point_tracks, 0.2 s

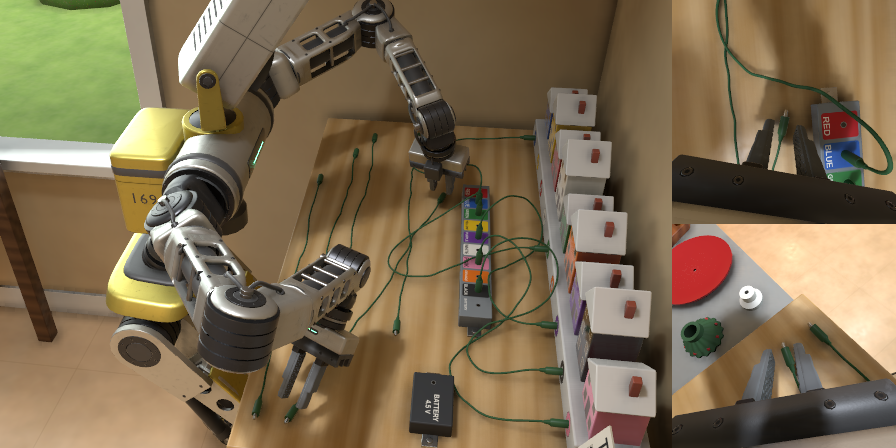R -63 260 1154, -37 93 6, -80 -35 48, 25. L 221 -80 1590, 17 55 82, 90 25 -35, 25. Base. Camera 951, -2 -79 -61
0: (323.1, 321.7, 1.147)
1: (305.3, 401.1, 1.144)
2: (282.3, 387.4, 1.165)
10: (437.6, 148.6, 1.492)
11: (451.0, 187.4, 1.582)
12: (430.5, 182.4, 1.598)
base: (0.000, 0.000, 0.000)

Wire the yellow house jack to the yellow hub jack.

0: (323.7, 331.2, 1.161)
1: (305.8, 409.6, 1.157)
2: (283.2, 395.8, 1.179)
10: (437.1, 157.8, 1.503)
11: (450.5, 195.9, 1.593)
12: (430.2, 190.8, 1.609)
